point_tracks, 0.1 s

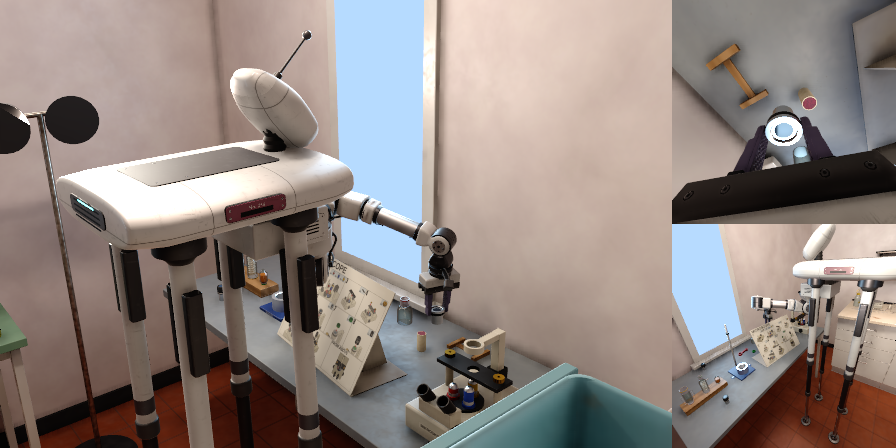R 297 250 1976, -1 90 44, -93 15 -33, 45. Base. Camera 1026, -3 -94 -33
0: (438.9, 272.6, 1.924)
1: (445.6, 305.8, 1.987)
2: (426.0, 310.1, 1.965)
base: (0.000, 0.000, 0.000)

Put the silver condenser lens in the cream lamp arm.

0: (445.0, 271.1, 1.858)
1: (449.1, 305.5, 1.921)
2: (433.4, 310.4, 1.896)
